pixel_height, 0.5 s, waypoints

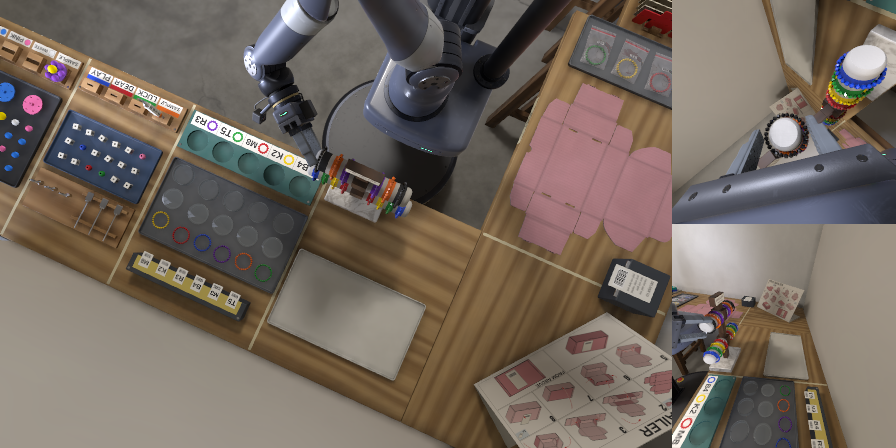R -50 845 207, 46 28 -85, 18 90 39, 62. Base. Camera 1108, -1 100 7, 100 1 0

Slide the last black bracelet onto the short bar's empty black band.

R320159263500500500496
